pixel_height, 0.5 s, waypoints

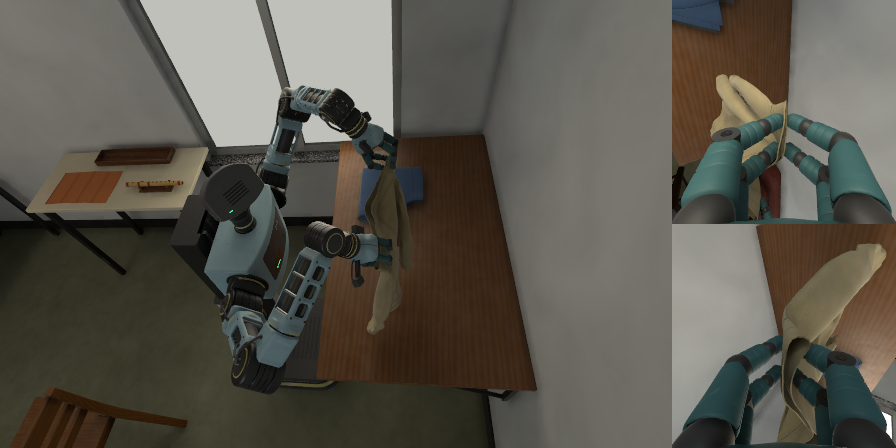R 14 837 492, 58 78 23, -81 55 20, 0, tips 19 -4 132, 19 12 132, -19 8 133, -19 -7 132. L 48 758 740, 56 82 -10, 82 -57 -5, 0, tips 18 9 129, 19 -7 128, -19 -10 130, -19 5 129. Base. Camera 1326, -11 81 58, 99 13 0

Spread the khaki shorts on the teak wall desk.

R389246554468506502500t500527483i500462474m500462472r500537472 L390160562505498499500t500482490i500527482m500532479r500474481 B500500500
